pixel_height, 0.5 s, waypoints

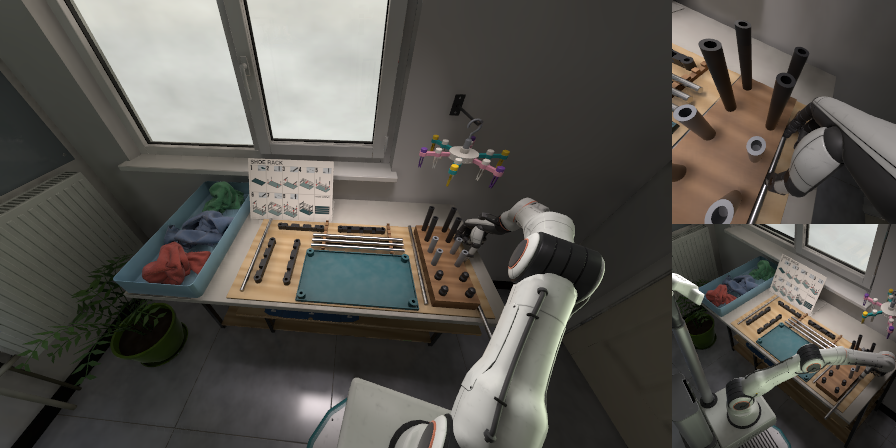R 526 727 624, -28 94 -21, 7 23 97, 51, tips 21 17 177, 21 117 178, 9 62 105, -14 57 93, -30 55 85. Base. Camera 770, 0 68 73, 100 0 0

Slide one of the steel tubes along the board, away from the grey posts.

R463258043500500500499t500500500i500499500m500500500r500500500l500500499
